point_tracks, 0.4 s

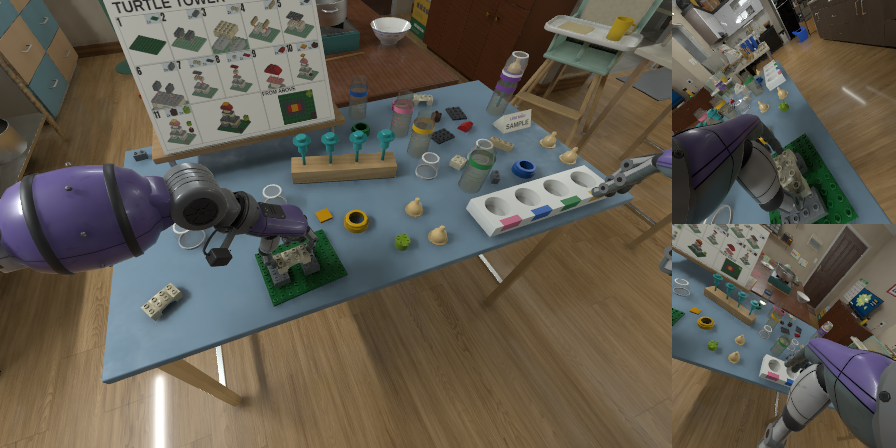R 370 -1 370, 0 61 79, -8 -79 61, 96, tips 15 -12 123, 21 106 124, 4 106 125, -13 107 122. L -82 58 564, 1 62 79, -90 35 -26, 40, tips 16 -8 124, 15 -81 125, 6 -45 63, -10 -43 55. Base. Head 0 52. Camera 1313, 0 -61 -79
0: (737.1, 141.9, 0.275)
1: (670.4, 263.0, 0.335)
2: (604.5, 188.7, 0.406)
3: (0.015, -0.012, 0.123)
4: (0.021, 0.106, 0.124)
5: (0.004, 0.106, 0.125)
6: (-0.013, 0.107, 0.122)
10: (281.7, 212.5, 0.469)
11: (276.4, 259.8, 0.556)
12: (306.2, 247.7, 0.571)
13: (0.016, -0.008, 0.124)
14: (0.015, -0.081, 0.125)
15: (0.006, -0.045, 0.063)
16: (-0.010, -0.043, 0.055)
base: (0.000, 0.000, 0.000)
head: (0.001, 0.908)

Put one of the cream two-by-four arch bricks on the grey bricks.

0: (737.0, 142.1, 0.276)
1: (670.4, 263.1, 0.335)
2: (604.5, 188.8, 0.406)
10: (284.2, 219.1, 0.481)
11: (281.8, 262.2, 0.570)
12: (303.8, 253.6, 0.582)
13: (0.016, -0.028, 0.123)
14: (0.017, -0.062, 0.123)
head: (-0.001, 0.906)
